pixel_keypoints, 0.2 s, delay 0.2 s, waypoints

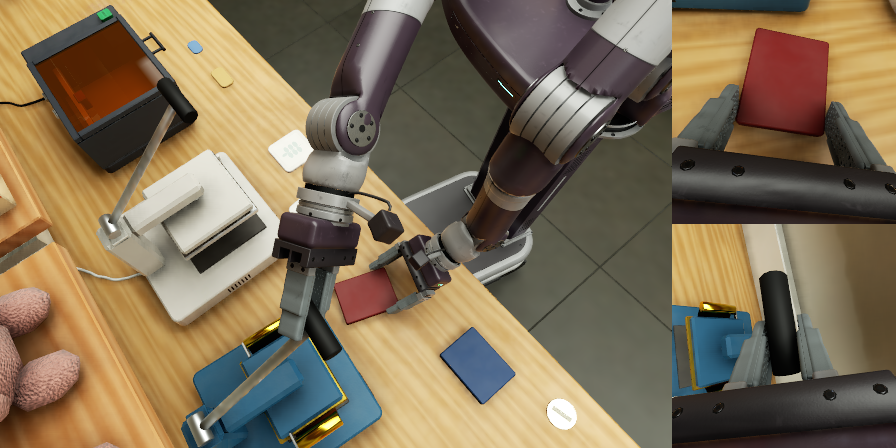R -38 113 504, -20 98 8, -54 -5 -84, 28. L 98 122 870, -68 51 52, -32 -85 41, 84. Camera 1749, -6 -41 -91

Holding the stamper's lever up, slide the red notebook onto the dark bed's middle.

R486492499475643491455650508 L600555436539565440558636442
